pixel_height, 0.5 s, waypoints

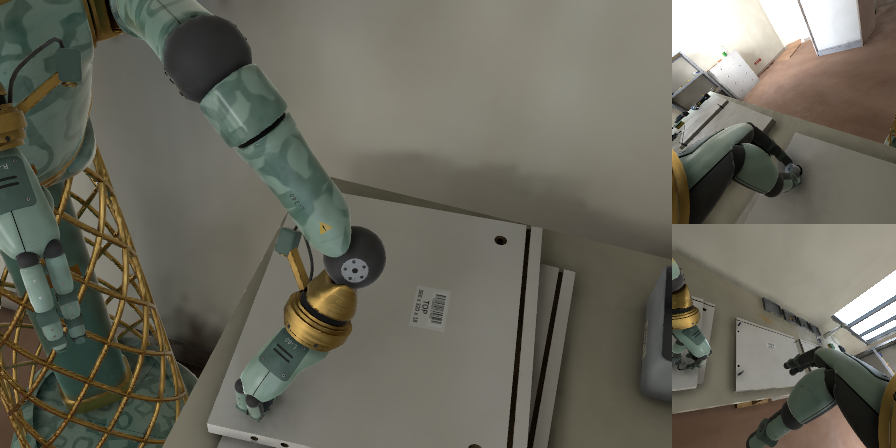R -210 475 377, 0 100 0, 45 0 -90, 81, tips 13 -10 103, 18 89 104, 3 90 105. L -62 704 414, -9 99 14, 64 -5 77, 4, tips 13 -28 104, 13 -51 105, 5 -37 55. Camera 754, 1 73 69, 100 -2 0

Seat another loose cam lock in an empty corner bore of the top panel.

R054286280 L263398049486500492496t501494498i501505498m500500500
